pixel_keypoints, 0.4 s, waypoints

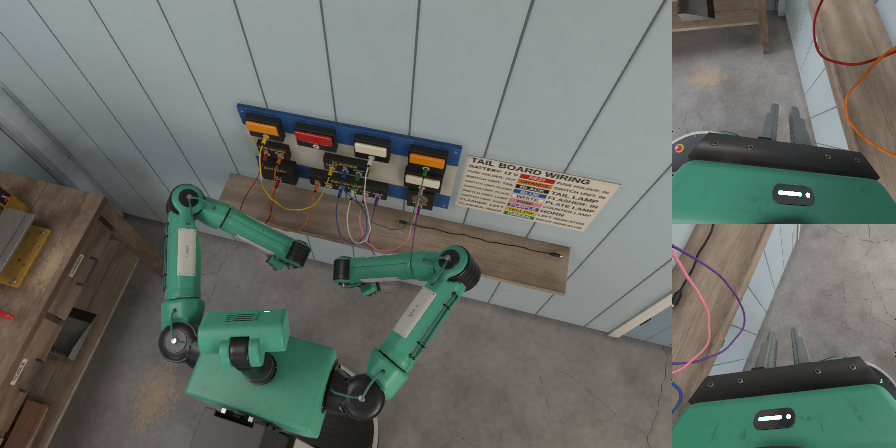R 163 194 1723, 65 24 72, 22 84 -49, 21. L -224 103 1807, -49 4 87, 58 -73 36, 17. Base. Camera 1713, -8 -44 -89

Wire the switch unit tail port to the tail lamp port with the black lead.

R525576500546577500549593500 L449543500 B500461500
